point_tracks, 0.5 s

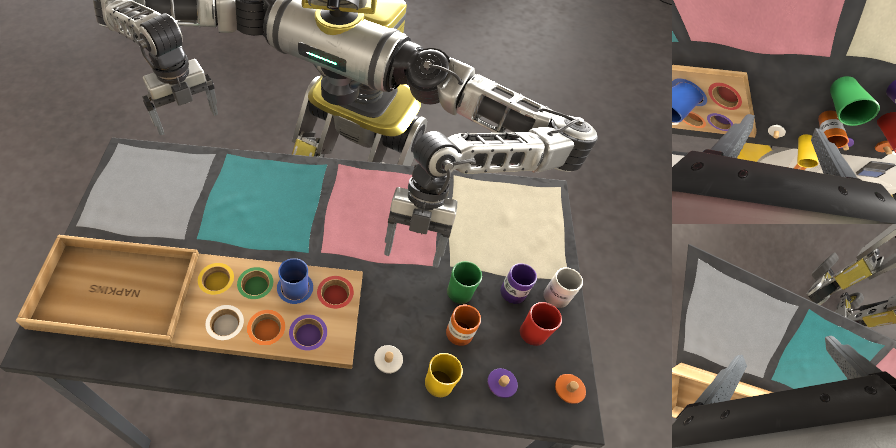R -319 -226 1163, 0 57 82, 87 -40 28, 110. L 143 56 1016, -11 82 56, 96 23 -15, 80. Base. Camera 1003, 0 -57 -82
0: (172.1, 72.6, 1.064)
1: (156.6, 128.1, 1.145)
2: (214.3, 106.8, 1.181)
10: (424.6, 198.5, 0.948)
11: (438.2, 259.2, 1.008)
12: (385.3, 246.4, 1.023)
base: (0.000, 0.000, 0.000)

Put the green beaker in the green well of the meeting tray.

0: (172.2, 72.5, 1.064)
1: (156.6, 128.0, 1.145)
2: (214.3, 106.8, 1.181)
10: (473.9, 199.6, 0.955)
11: (490.1, 255.8, 1.020)
12: (436.4, 252.8, 1.024)
